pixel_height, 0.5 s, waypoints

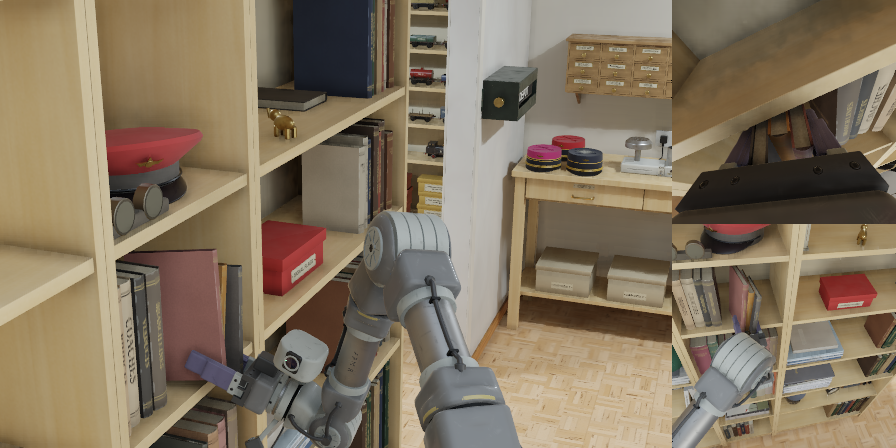R -203 648 1331, -89 -39 22, -17 -15 -97, 58. Camera 686, 0 31 95, 100 0 0

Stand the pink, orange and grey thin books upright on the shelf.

R173365028510522469460
